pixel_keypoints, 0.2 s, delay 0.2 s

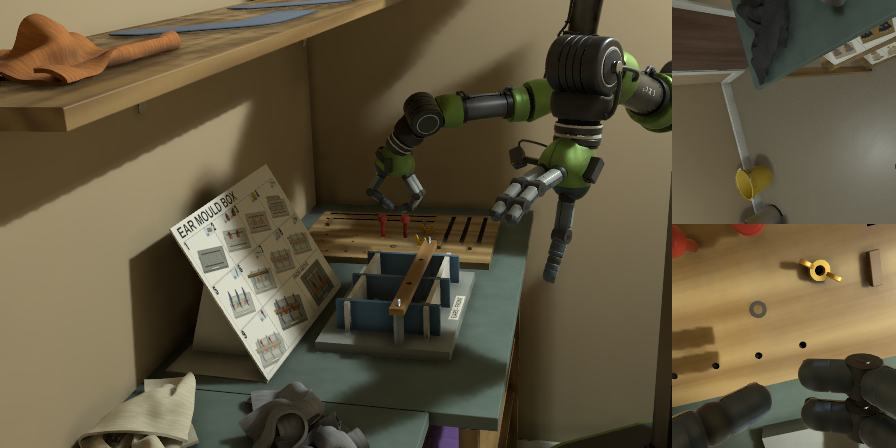R 137 -28 1903, 6 95 30, 91 7 -40, 14, tips 0 -15 128, 12 16 130, -12 16 130. L 241 24 1051, -48 84 -25, 53 51 68, 126, tips 0 75 145, 12 -74 147, -12 -74 147. Base. Camera 690, -5 -95 -31

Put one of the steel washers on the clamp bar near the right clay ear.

R554433525550508524561509526t500502500i500497500m500497500 L731409500712568500668482500 B500500500
